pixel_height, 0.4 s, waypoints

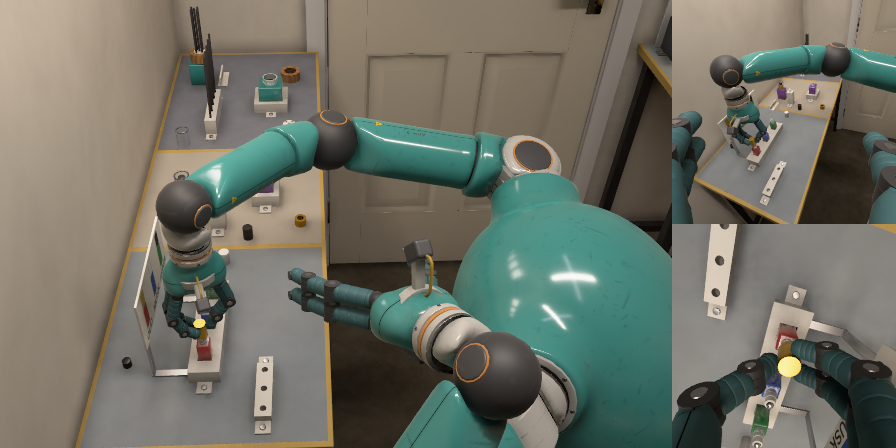R -204 833 724, -2 100 2, -93 -2 -36, 9, tips 0 -12 145, 12 14 146, -12 14 146. L 28 563 559, -45 33 83, 89 17 42, 126, tips 0 75 145, 12 -74 147, -12 -74 147. Base. Camera 937, 0 66 75, 100 0 0

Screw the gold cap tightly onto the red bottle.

R202327093500520500491t500512494i500490496m500490496 L360274373
